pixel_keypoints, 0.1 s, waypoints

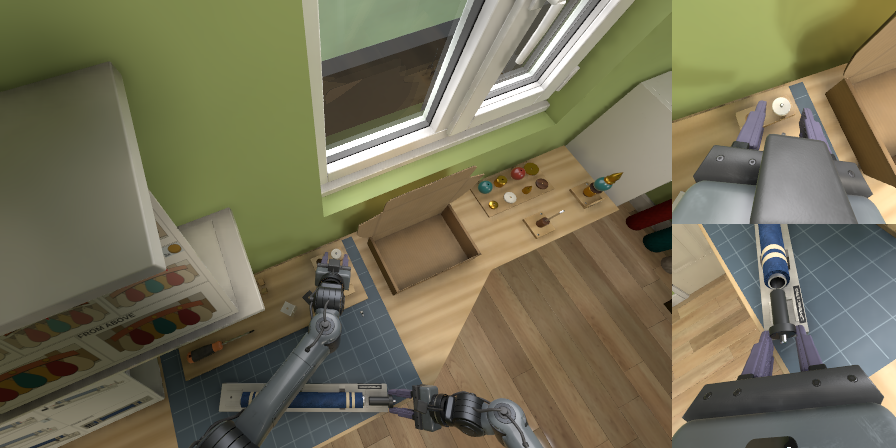R 164 492 818, -71 25 66, 1 -93 36, 33. L -1 107 913, 8 -40 91, 99 11 -4, 49. Base. Head 0 69. Camera 988, 0 -36 -93

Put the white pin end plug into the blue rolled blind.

R597773499558776501557750496 L496576541 B500500500 E499500
